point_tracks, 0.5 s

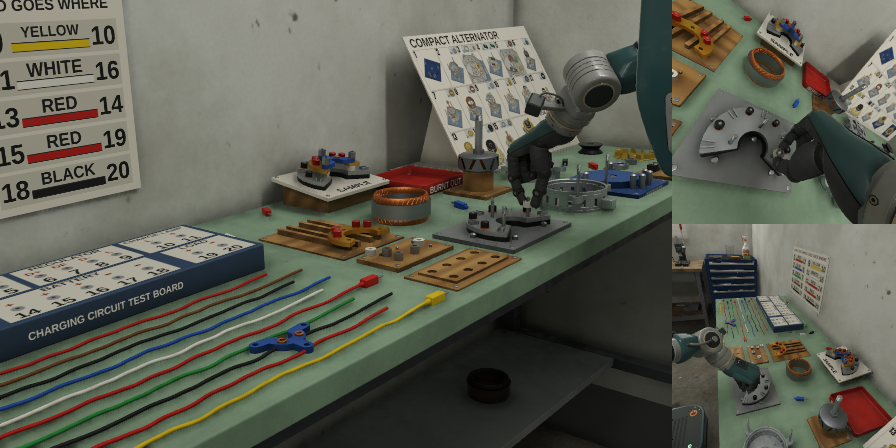R 319 -42 1325, 4 96 26, -56 -19 80, 4, tips 16 34 124, 16 60 125, 7 45 63, -10 42 56, -22 42 51. Base. Camera 368, -4 -96 -27
0: (529.4, 124.9, 1.294)
1: (533.6, 198.6, 1.316)
2: (522.7, 196.2, 1.335)
3: (0.016, 0.034, 0.124)
4: (0.016, 0.060, 0.125)
5: (0.007, 0.045, 0.063)
6: (-0.010, 0.042, 0.056)
7: (-0.022, 0.042, 0.051)
base: (0.000, 0.000, 0.000)

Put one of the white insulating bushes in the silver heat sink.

0: (529.5, 130.4, 1.296)
1: (532.8, 203.7, 1.319)
2: (523.6, 201.6, 1.335)
3: (0.016, 0.045, 0.121)
4: (0.018, 0.051, 0.122)
5: (0.007, 0.045, 0.062)
6: (-0.011, 0.043, 0.056)
7: (-0.021, 0.042, 0.051)
